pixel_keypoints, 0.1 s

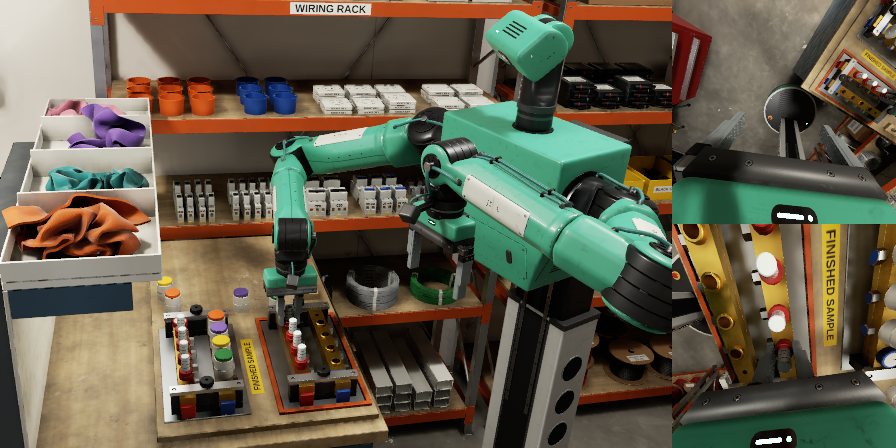R -105 211 1749, -6 91 42, -96 6 -26, 25. L 170 88 1339, -6 90 43, -55 -39 74, 110. Base. Camera 1039, 6 -90 -43

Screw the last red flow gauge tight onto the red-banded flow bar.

R454568500457640496448638505 L606481500574552500623601500 B500500500
